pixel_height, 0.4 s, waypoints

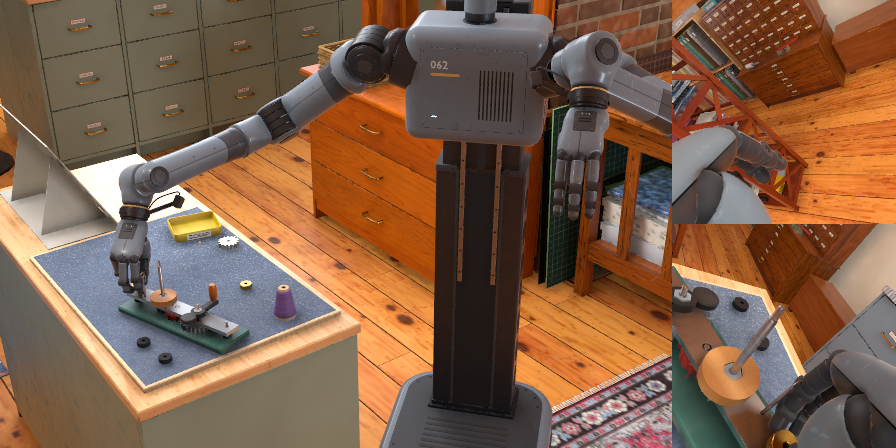R -456 1023 1756, 1 100 0, -22 1 -98, 16, tips 20 31 123, 25 62 124, 6 65 124, -14 43 57. L 353 652 1368, 1 100 0, 28 0 96, 96, tips 17 13 122, 29 -106 123, 6 -107 125, -18 -107 121. Base. Camera 1094, -1 45 89, 100 3 0

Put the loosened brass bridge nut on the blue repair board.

R136280076500500500486t495515494i499493498m500491496r500500500 L568192442 B500500500
